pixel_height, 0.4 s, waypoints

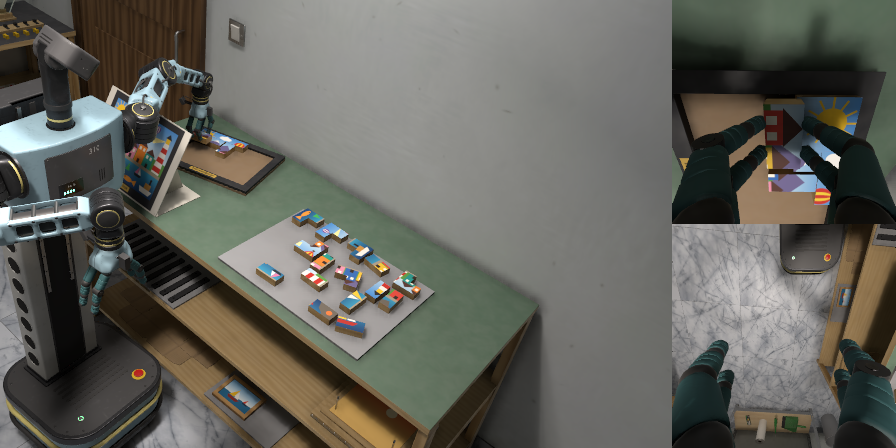R -348 1010 1020, 0 100 0, 57 0 82, 112, tips 19 -66 131, 19 66 131, -19 66 131, -19 -66 131. L -346 1232 2132, 1 100 0, 41 0 91, 34, tips 18 25 130, 19 -26 131, -19 -25 131, -19 25 131. Base. Camera 1301, 9 59 80, 99 -15 0

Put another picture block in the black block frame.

R113288290500500500500 L198134064500501500485t500491497i500515496m500516495r500485495
